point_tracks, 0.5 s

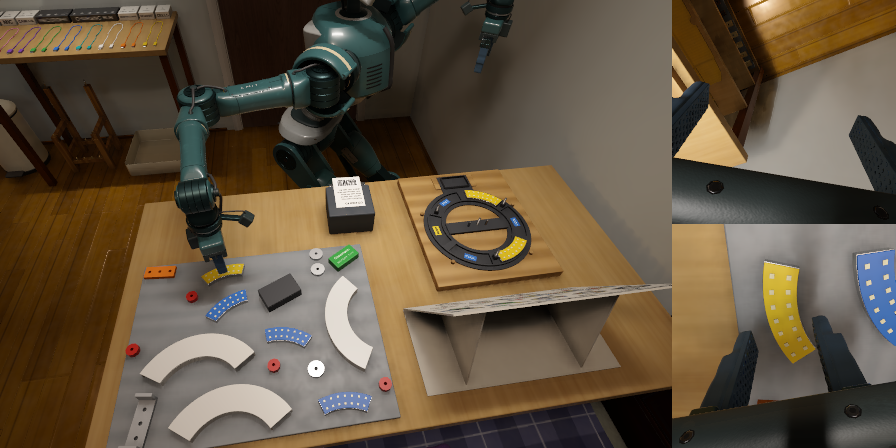R -269 83 878, -1 65 76, 36 71 -61, 44. L 435 -487 1121, -1 65 76, 44 -68 59, 110. Base. Camera 792, 1 -65 -76
0: (206.2, 225.2, 0.787)
1: (216.7, 248.3, 0.897)
2: (221.4, 269.5, 0.859)
10: (495.5, 15.2, 1.030)
11: (486.5, 49.6, 1.159)
12: (477.1, 68.0, 1.082)
base: (0.000, 0.000, 0.000)

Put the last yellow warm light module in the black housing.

0: (209.6, 237.4, 0.817)
1: (219.3, 258.5, 0.927)
2: (224.2, 279.3, 0.889)
10: (495.5, 15.1, 1.030)
11: (486.5, 49.5, 1.159)
12: (477.1, 68.0, 1.082)
